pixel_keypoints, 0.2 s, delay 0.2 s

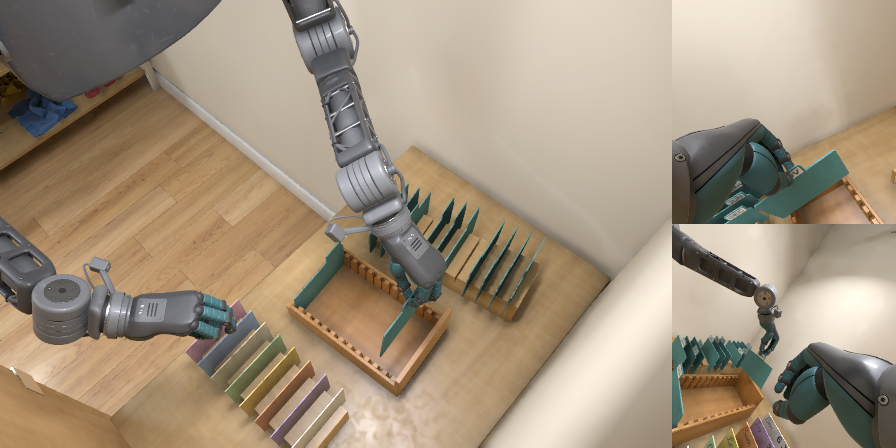R -178 155 811, 56 42 71, 83 -29 -47, 10, tips 15 34 124, 24 59 125, 6 59 126, -10 40 66. L 126 118 872, 4 62 78, -78 -47 41, 0, tips 15 -40 124, 23 -54 125, 6 -53 125, -11 -43 55. Base. Camera 1063, -7 -51 -86

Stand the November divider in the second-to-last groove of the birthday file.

R324611500379651499391645501t500501500i500500500m500500500r500500500 L579547508568601509580613507t500492497i499504499m500504498r500500500 B500500500
